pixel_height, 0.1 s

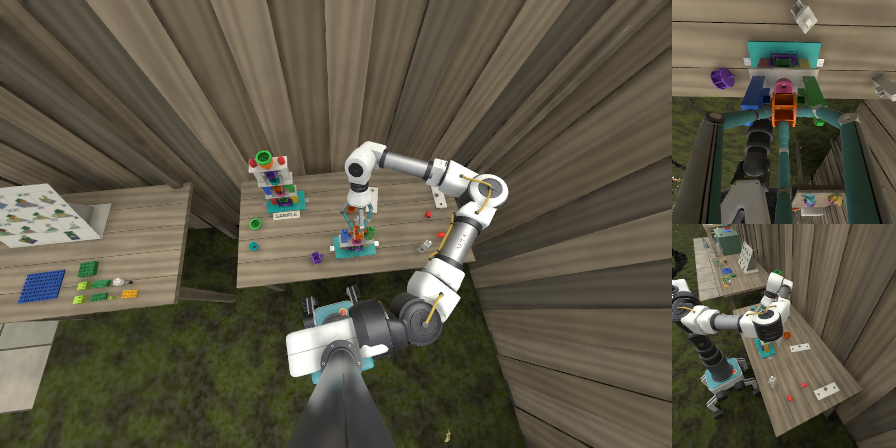R 87 840 299, 5 91 -40, 92 -21 -34, 24, tips 0 -25 199, 21 13 199, -5 3 194. Base. Camera 1082, 0 93 36, 100 0 0

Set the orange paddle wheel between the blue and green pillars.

R357229235500500500485t500518495i482477491m502500500 B500500500
